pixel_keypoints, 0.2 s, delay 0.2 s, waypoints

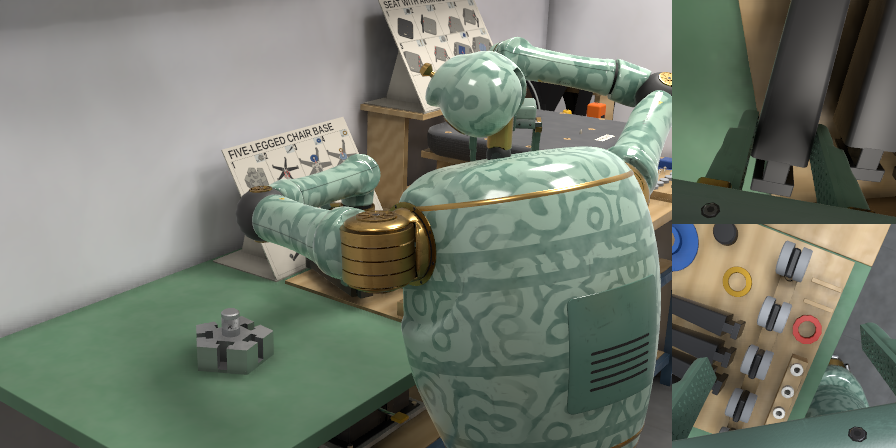R 341 -139 1913, 2 85 53, 99 4 -10, 110. L 40 106 1872, -1 95 33, 85 -16 49, 39. Base. Camera 758, 0 -95 -32

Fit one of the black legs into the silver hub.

R669317500633395499697399500 L510473486520555486498561488 B500500500
